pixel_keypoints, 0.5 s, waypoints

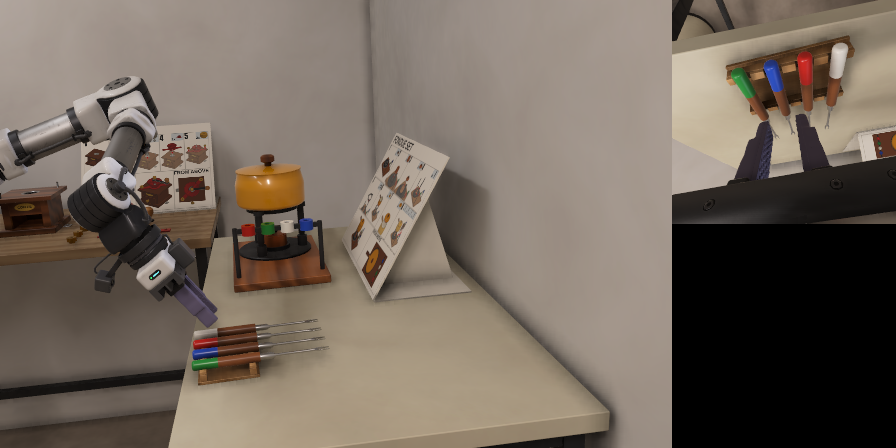R -193 134 940, 61 73 31, -20 -24 95, 26. Base. Camera 445, -6 -97 -25

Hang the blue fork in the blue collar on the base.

R330603518384695517384674517
